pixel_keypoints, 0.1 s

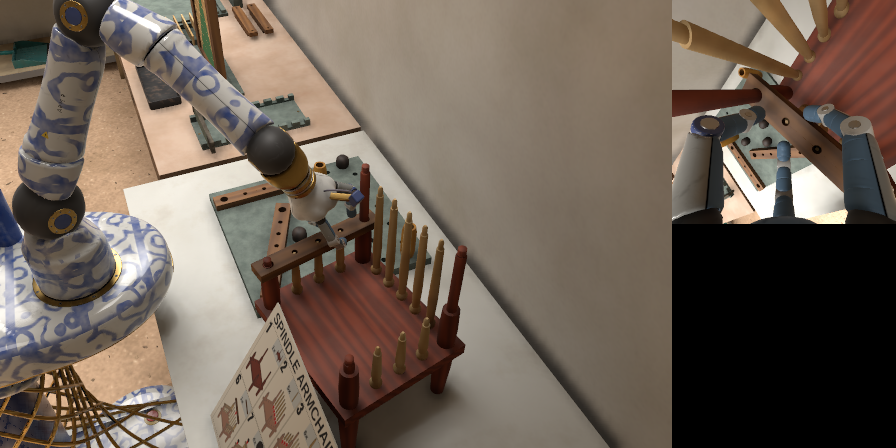R 3 2 1158, 41 46 79, -69 72 -5, 50, tips 0 -33 146, 29 17 147, -29 17 147. Base. Camera 1064, -1 -73 -68

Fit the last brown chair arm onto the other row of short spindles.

R467432503509459505483505501t500497501i502501500m498501500 B500500500
